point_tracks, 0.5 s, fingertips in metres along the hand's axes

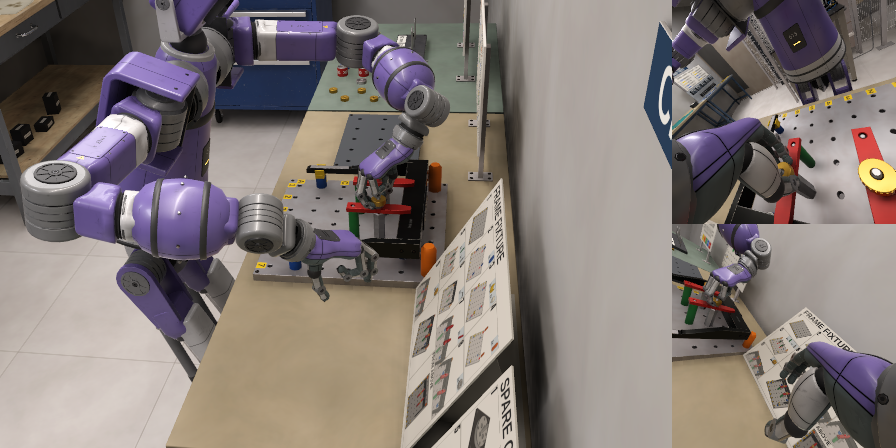R 14 98 1228, 21 77 60, 87 -43 25, 62, tips 15 8 124, 23 85 125, 6 85 126, -10 41 66. L 88 -52 1559, 5 83 55, 92 -25 29, 18, tips 22 -31 124, 24 -62 124, 5 -65 125, -10 -42 57. Base. Camera 924, -6 -83 -55
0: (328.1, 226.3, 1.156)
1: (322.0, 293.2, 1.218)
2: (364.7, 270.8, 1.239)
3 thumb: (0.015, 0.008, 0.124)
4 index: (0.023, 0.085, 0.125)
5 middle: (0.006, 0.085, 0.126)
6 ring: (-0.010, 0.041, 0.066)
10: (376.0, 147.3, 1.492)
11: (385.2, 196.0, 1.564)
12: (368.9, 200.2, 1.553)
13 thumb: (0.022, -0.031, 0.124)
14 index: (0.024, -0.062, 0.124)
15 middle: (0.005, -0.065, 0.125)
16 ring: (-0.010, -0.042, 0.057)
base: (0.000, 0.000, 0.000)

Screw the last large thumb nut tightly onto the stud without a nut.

0: (328.3, 226.8, 1.155)
1: (322.4, 293.6, 1.218)
2: (364.9, 271.3, 1.238)
10: (376.5, 147.6, 1.490)
11: (382.9, 197.6, 1.557)
12: (373.0, 199.4, 1.554)
13 thumb: (0.016, -0.052, 0.116)
14 index: (0.023, -0.055, 0.122)
15 middle: (0.006, -0.053, 0.120)
16 ring: (-0.011, -0.043, 0.055)
